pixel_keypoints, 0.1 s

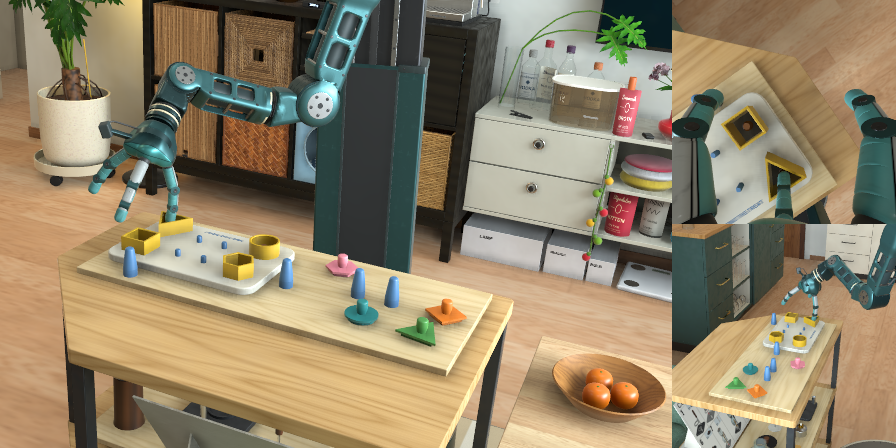R -372 -33 1504, -39 91 15, -8 -20 98, 148, tips 0 -84 153, 73 42 152, -73 42 152. Base. Camera 647, 7 -92 -38

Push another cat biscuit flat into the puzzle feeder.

R318383498286487497301463497t500499499i500500500m500500500 B500500500
